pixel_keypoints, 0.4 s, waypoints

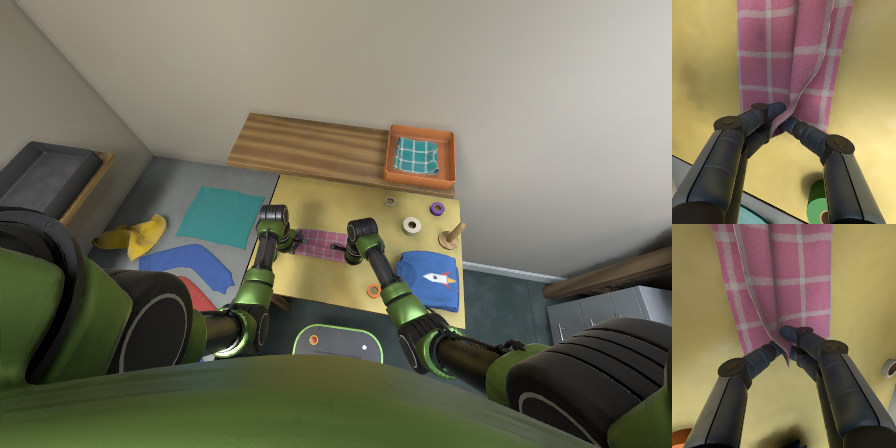R 56 105 992, -5 7 100, 17 -98 8, 0, tips 0 -3 145, 12 4 147, -12 3 147. L -152 71 1010, 24 12 96, -17 98 -8, 0, tips 0 2 141, 12 -6 146, -12 -4 145. Base. Camera 957, 0 -46 -89

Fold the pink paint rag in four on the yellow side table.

R517542500513544500514536500t500523486i500480489m500479489 L448524500461530500461523500t500486493i500515493m500512494 B500500501
